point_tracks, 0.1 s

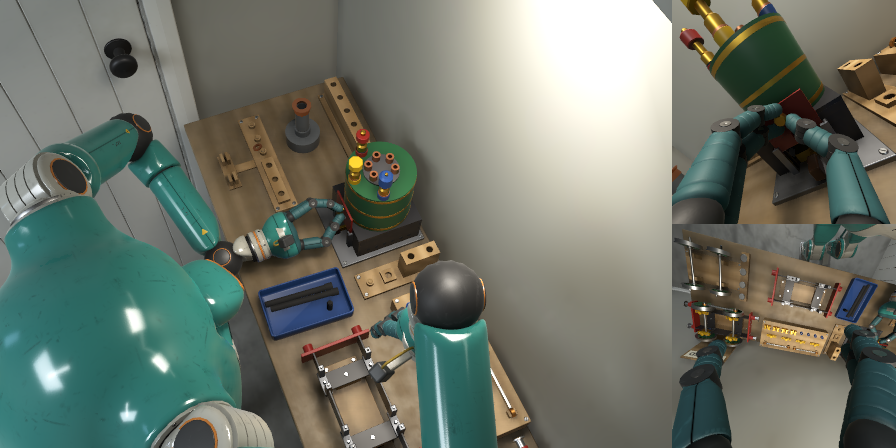R 107 185 898, -1 48 87, -61 -70 38, 126, tips 0 -75 146, 12 74 147, -12 74 147. L 1 -20 1369, 91 -38 15, 34 91 23, 0, tips 0 9 144, 12 -10 147, -12 -6 146. Base. Camera 1277, 2 -48 -87
0: (431.3, 335.7, 0.793)
1: (457.4, 414.0, 0.870)
2: (382.8, 325.0, 0.926)
3: (0.000, -0.075, 0.146)
4: (0.012, 0.074, 0.147)
5: (-0.012, 0.074, 0.147)
10: (278.2, 236.3, 1.351)
11: (337.1, 217.7, 1.371)
12: (333.6, 208.1, 1.366)
13: (0.000, 0.009, 0.144)
14: (0.012, -0.010, 0.147)
15: (-0.012, -0.006, 0.146)
base: (0.000, 0.000, 0.000)

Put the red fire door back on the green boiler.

0: (431.2, 335.7, 0.793)
1: (457.4, 414.0, 0.870)
2: (382.8, 325.0, 0.925)
10: (278.2, 237.5, 1.356)
11: (336.9, 220.0, 1.379)
12: (333.6, 210.5, 1.374)
13: (0.000, -0.001, 0.140)
14: (0.012, -0.001, 0.143)
15: (-0.012, 0.002, 0.143)
